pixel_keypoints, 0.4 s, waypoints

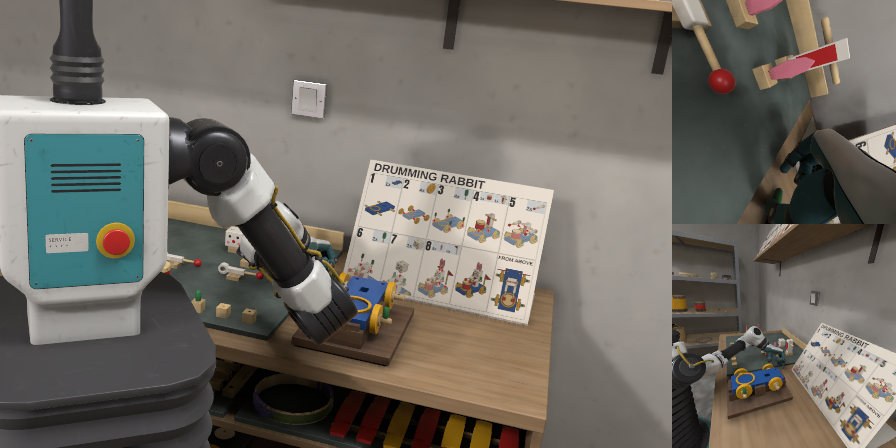R -29 140 1692, 45 86 23, 11 -31 95, 21, tips 16 22 124, 15 72 126, 7 43 74, -10 40 66, -22 39 60. Base. Camera 690, 9 -94 -32

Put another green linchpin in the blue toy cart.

R460518498484592500486583496t499500500i500500500m500500500r500500500l500500500 B500500500
